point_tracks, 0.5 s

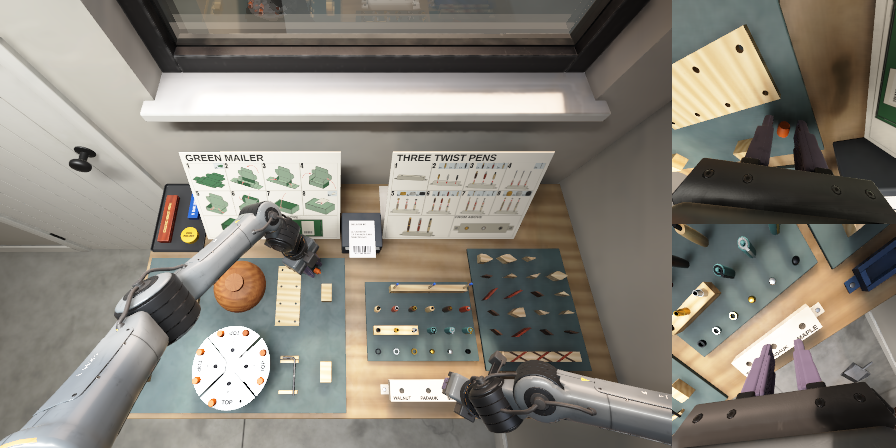R 280 391 741, 0 36 93, 89 43 -17, 27. L -68 132 936, 29 51 81, 53 -79 31, 29. Base. Head 0 69. Camera 1813, 0 -36 -93
0: (474.2, 395.5, 0.629)
1: (443.8, 382.6, 0.745)
2: (462.8, 392.9, 0.737)
10: (296.5, 249.5, 0.839)
11: (316.7, 260.1, 0.944)
12: (307.6, 273.9, 0.929)
base: (0.000, 0.000, 0.000)
head: (0.001, 1.200)

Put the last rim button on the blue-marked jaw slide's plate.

0: (474.0, 395.4, 0.629)
1: (443.6, 382.5, 0.745)
2: (462.7, 392.8, 0.737)
10: (297.1, 250.4, 0.847)
11: (314.4, 264.8, 0.948)
12: (310.7, 270.4, 0.942)
